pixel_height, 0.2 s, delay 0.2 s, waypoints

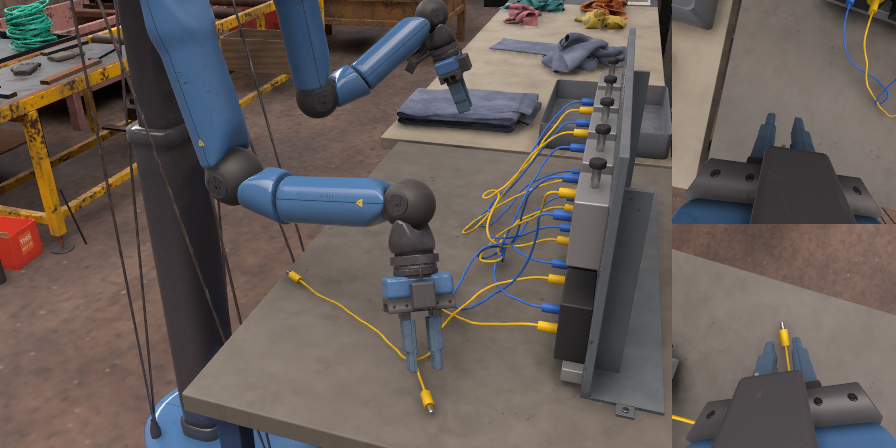R 102 622 774, 6 87 -50, -99 0 -12, 24. L 286 509 1583, 36 93 -11, -29 0 -96, 24. Base. Camera 681, -2 46 89, 100 4 0

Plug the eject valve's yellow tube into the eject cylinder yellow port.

R423369047 L463104172 B501500500
